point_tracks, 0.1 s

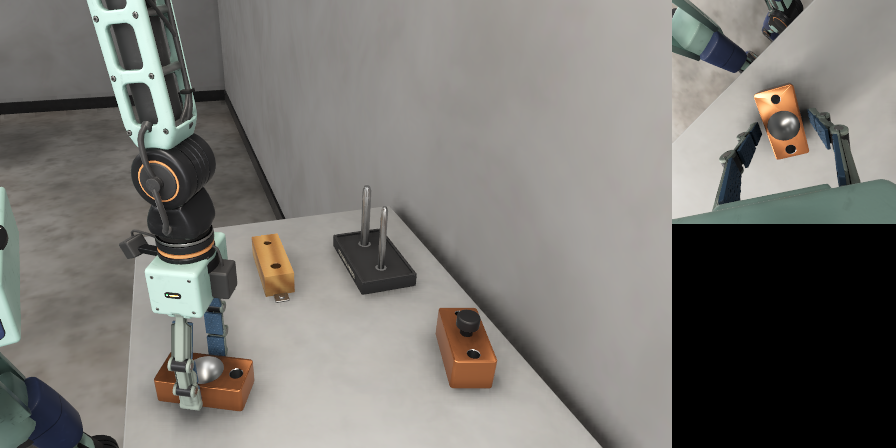R -171 189 678, -1 88 48, 15 -47 87, 82. Base. Camera 528, 1 -88 -47
0: (192.5, 292.8, 0.621)
1: (188.0, 397.8, 0.634)
2: (217.2, 341.4, 0.723)
base: (0.000, 0.000, 0.000)

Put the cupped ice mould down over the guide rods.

0: (193.3, 296.3, 0.623)
1: (194.7, 389.6, 0.652)
2: (213.0, 353.4, 0.709)
